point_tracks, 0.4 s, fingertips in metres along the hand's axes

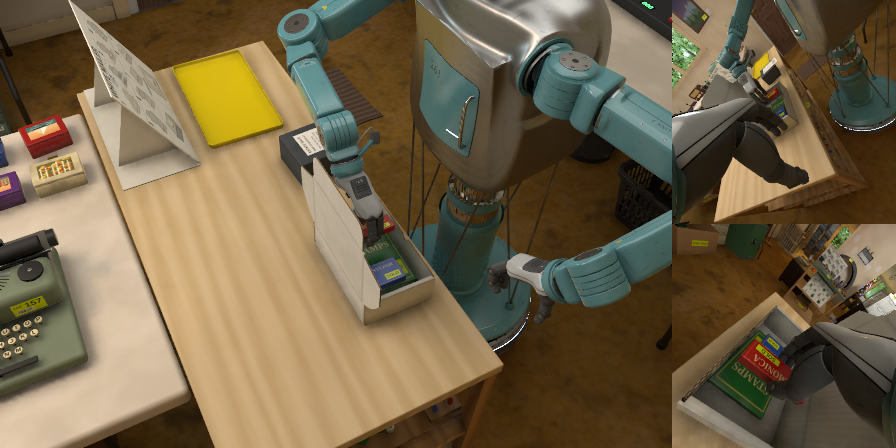R 63 14 1369, 1 65 76, 43 68 -59, 31, tips 14 22 124, 20 67 125, 4 68 125. L 313 130 1125, 1 65 76, 61 60 -52, 70, tips 15 -4 125, 22 -89 125, 4 -89 125. Base. Camera 1899, -1 -65 -76
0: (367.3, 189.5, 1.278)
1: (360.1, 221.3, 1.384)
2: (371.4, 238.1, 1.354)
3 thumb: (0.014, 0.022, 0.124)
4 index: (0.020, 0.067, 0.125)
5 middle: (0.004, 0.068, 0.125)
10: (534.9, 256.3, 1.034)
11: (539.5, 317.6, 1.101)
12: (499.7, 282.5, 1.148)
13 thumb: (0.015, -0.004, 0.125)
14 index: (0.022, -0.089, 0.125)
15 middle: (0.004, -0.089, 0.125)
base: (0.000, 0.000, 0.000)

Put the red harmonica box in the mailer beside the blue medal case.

0: (364.9, 205.6, 1.312)
1: (359.7, 237.9, 1.413)
2: (367.4, 249.7, 1.392)
3 thumb: (0.015, 0.043, 0.119)
4 index: (0.020, 0.055, 0.121)
5 middle: (0.004, 0.061, 0.123)
10: (534.9, 256.2, 1.034)
11: (539.5, 317.5, 1.101)
12: (499.7, 282.4, 1.148)
13 thumb: (0.015, -0.005, 0.125)
14 index: (0.021, -0.089, 0.125)
